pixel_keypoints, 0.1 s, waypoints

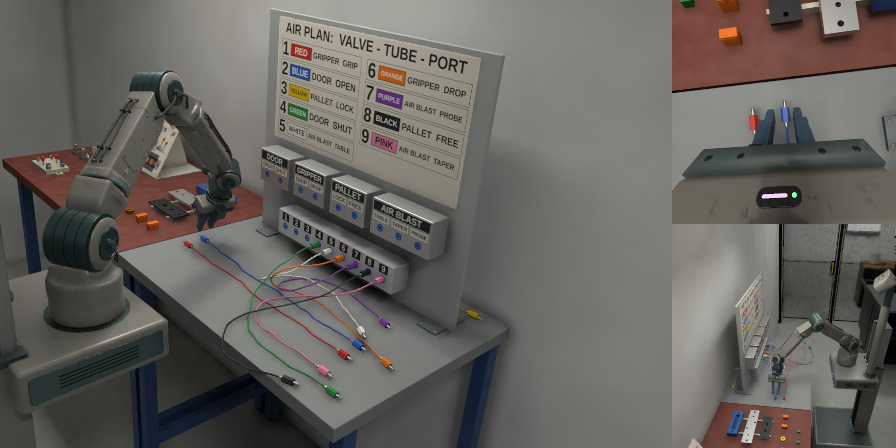R -382 3 1879, -40 62 67, 75 -20 63, 26. Base. Camera 1686, 8 -91 -40

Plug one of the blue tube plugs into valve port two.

R381464502363506502376501502
